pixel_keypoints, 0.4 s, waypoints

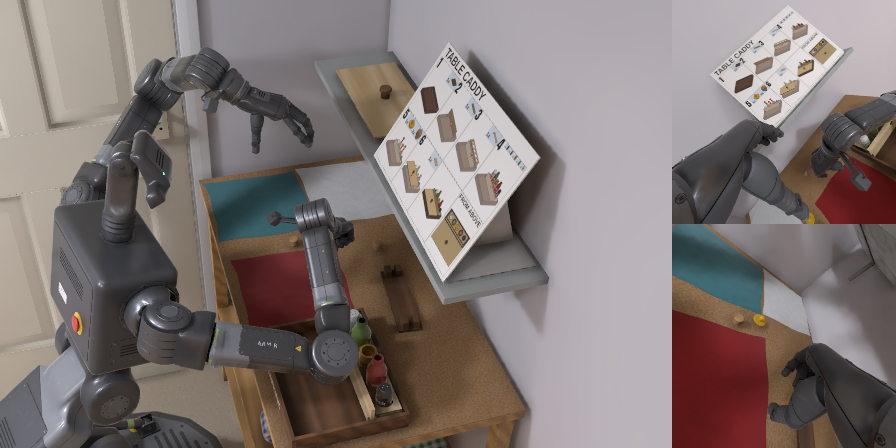R -9 74 2053, 12 79 61, 26 -61 75, 28, tips 15 17 124, 15 76 125, 6 43 74, -10 40 66, -21 39 60. L -115 -168 1872, 24 76 60, -97 12 23, 96, tips 15 12 123, 21 -106 124, 4 -106 125, -13 -107 122, -28 -104 102. Base. Camera 1468, 2 -77 -64

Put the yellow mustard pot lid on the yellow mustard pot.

R479439565476503567483489563t500500500i500500500m500500500r500500500l500500500 L429310500 B500500500
